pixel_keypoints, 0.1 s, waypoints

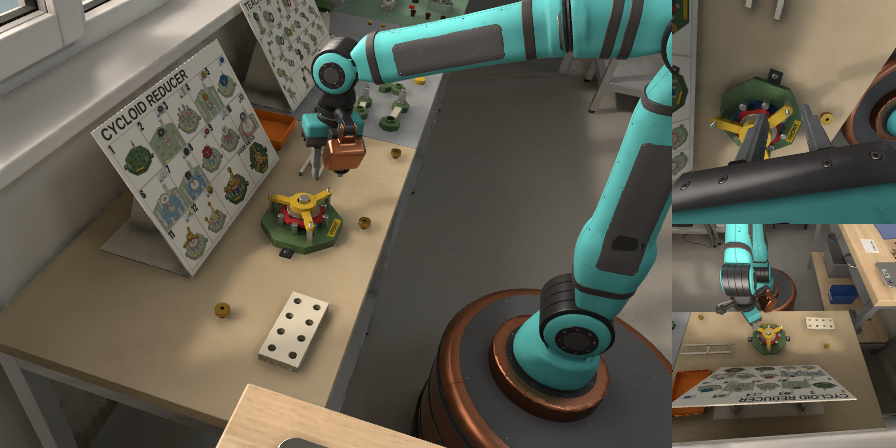R -17 -108 1101, -10 76 64, 96 -10 28, 40. Camera 1465, 10 -76 -64

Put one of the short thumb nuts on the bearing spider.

R530321578510396574535392573
